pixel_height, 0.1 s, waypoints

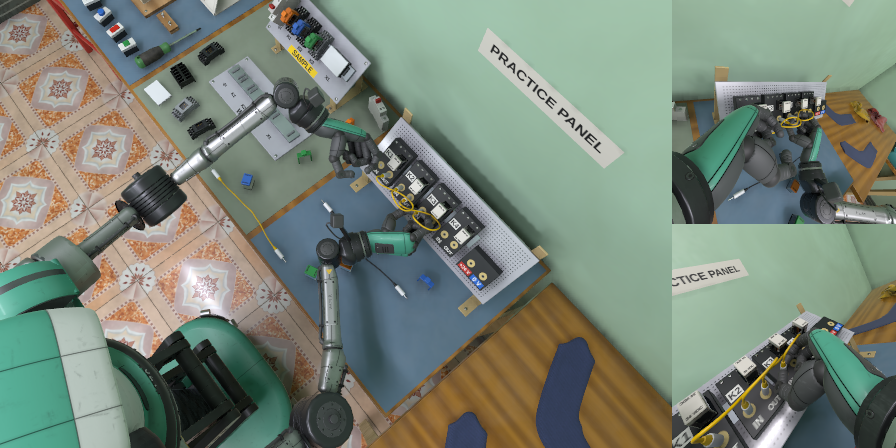R 183 987 346, 63 19 75, 76 -33 -55, 0, tips 18 35 106, 19 56 108, 7 45 63, -10 43 56, -22 42 51. L 47 907 389, 23 48 -85, -90 -23 -38, 11, tips 17 -28 106, 18 -66 108, 6 -43 74, -10 -40 66, -22 -39 59. Base. Camera 1125, 0 95 30, 100 0 0

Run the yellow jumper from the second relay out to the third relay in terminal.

R423209131499500501500t503525484i505477482m500499501r500500500l501499502 L361176216500500500499t500499500i500500500m500500500r500500500l500500500 B500500500
